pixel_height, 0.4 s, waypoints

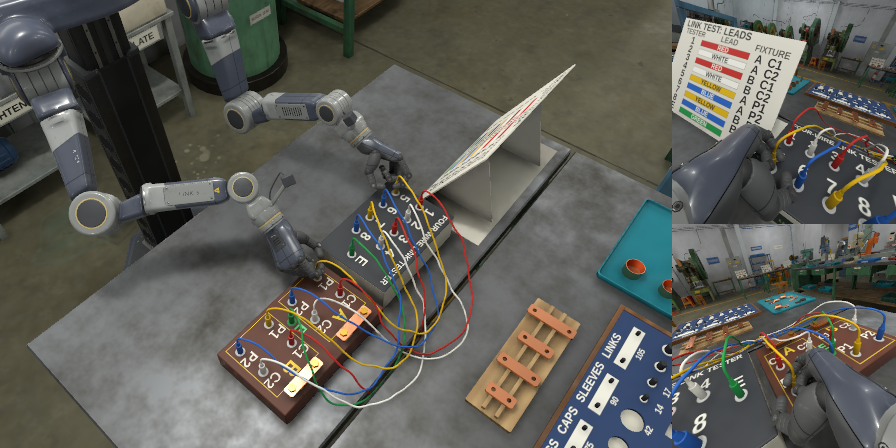R -32 987 675, 72 69 4, 7 -2 -100, 6, tips 18 31 106, 19 61 107, 6 43 73, -10 40 66, -21 39 59. L 121 960 861, 8 69 -72, -100 2 -8, 6, tips 18 -32 106, 19 -62 107, 6 -44 73, -10 -40 66, -21 -39 60. Base. Camera 1058, 0 78 62, 100 1 0

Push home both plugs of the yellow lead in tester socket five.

R323268056502500501502t500501500i499501501m500501503r500501499l500500500 L389196081501500502501t500500500i498497502m501500503r500500500l500500500 B500500500
